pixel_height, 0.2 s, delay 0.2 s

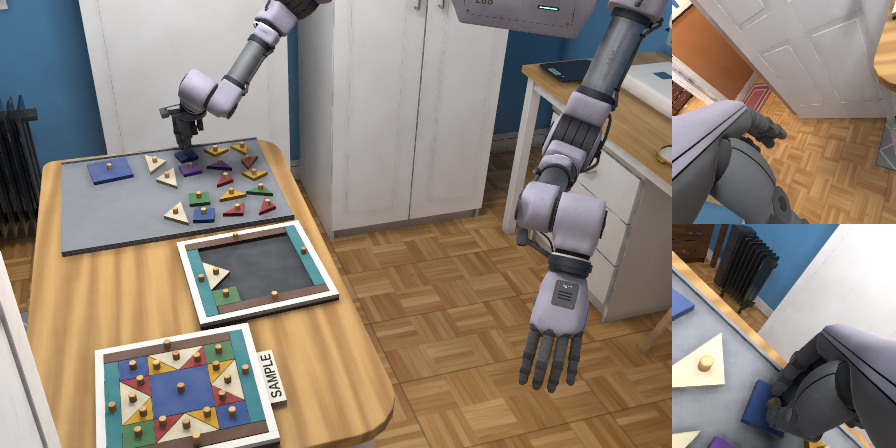R -369 853 1601, 0 100 0, -46 0 89, 12, tips 15 34 125, 22 60 126, 5 61 126, -11 40 66, -27 37 59. L 328 790 808, 0 100 0, 38 0 92, 96, tips 15 12 123, 26 -105 124, 5 -106 125, -16 -106 122, -40 -102 103. Base. Camera 894, 1 56 83, 100 -1 0

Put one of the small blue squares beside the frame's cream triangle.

R185148034500500500488t500505499i500494499m500492500r500500500l500500500 L536353104 B500500500
